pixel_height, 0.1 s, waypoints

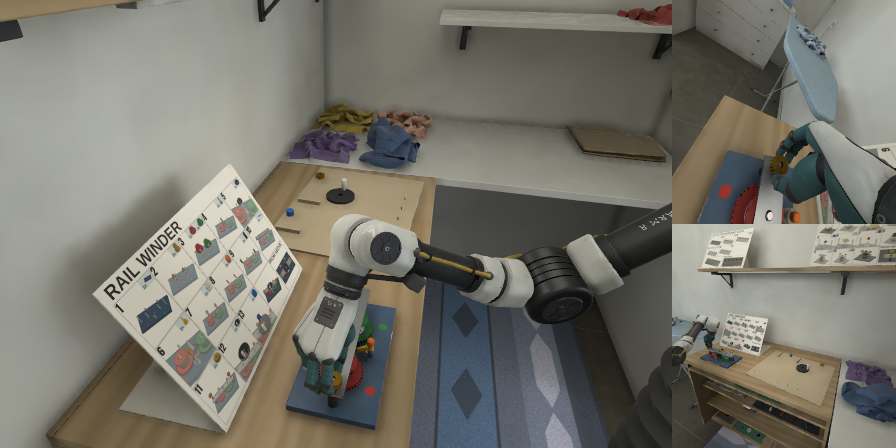R -4 560 430, 0 100 0, -50 0 -87, 22, tips 14 29 124, 24 66 125, 6 64 124, -10 40 60, -21 40 54. Base. Camera 642, 0 54 84, 100 0 0

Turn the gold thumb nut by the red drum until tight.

R332376082500578500484t504525491i498485495m500490496r500501497l500501497 B500500500
